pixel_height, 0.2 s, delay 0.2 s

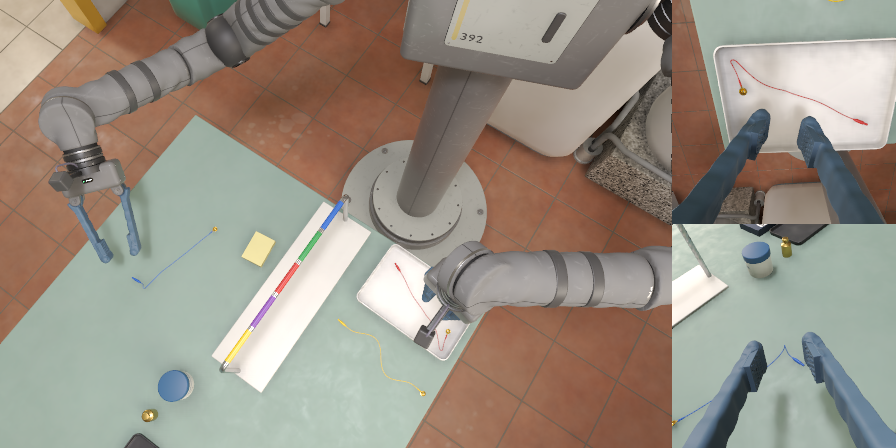R -403 893 221, 22 56 -80, -96 0 -27, 36. L 185 908 125, 0 100 0, -67 0 74, 28. Camera 988, 0 96 29, 100 0 0

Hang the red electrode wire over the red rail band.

R119249095 L416287041500528500500
